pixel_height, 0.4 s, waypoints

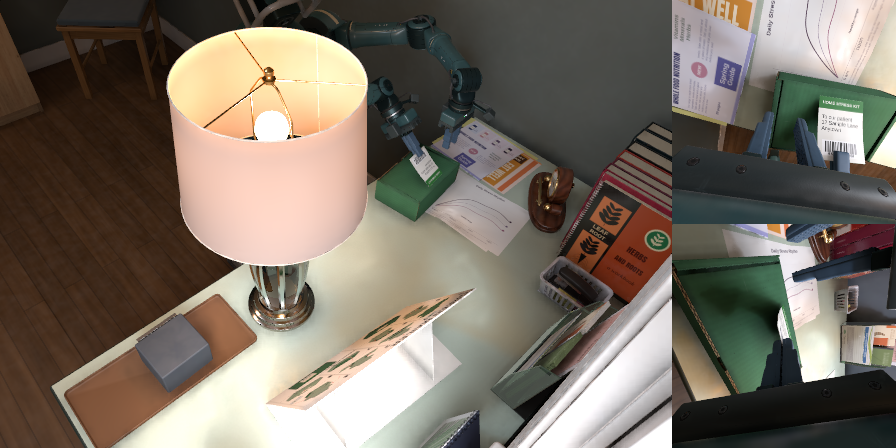R 283 1000 1164, 58 67 -46, 52 -74 -42, 0. L 380 988 1204, -1 100 0, -67 -1 -74, 28. Base. Camera 1136, 3 75 66, 100 -5 0

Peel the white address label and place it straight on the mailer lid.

R410158102500501501499 L436161118500501500500 B500500500
